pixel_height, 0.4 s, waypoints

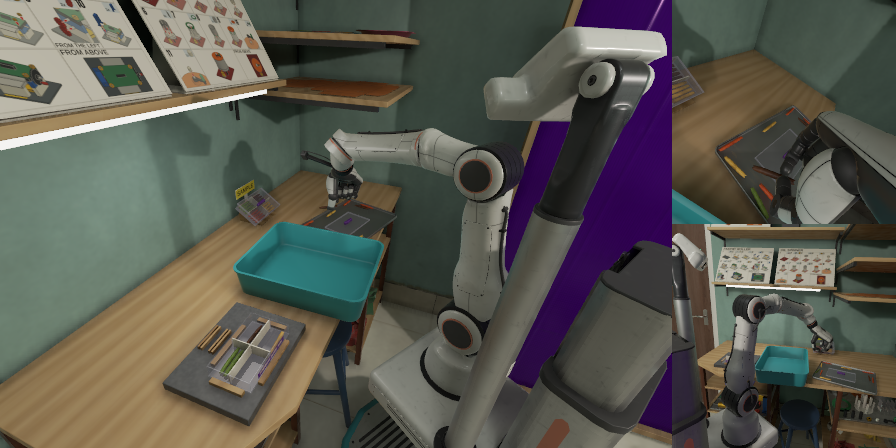R 10 511 1018, -13 99 -1, 26 4 96, 0, tips 24 54 154, 26 78 156, 9 64 89, -14 60 80, -31 59 72. Base. Camera 652, 2 49 87, 100 -4 0

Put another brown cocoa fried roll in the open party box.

R318219152496457484500t501506497i501495497m500500500r499500500l501500500 B500500500
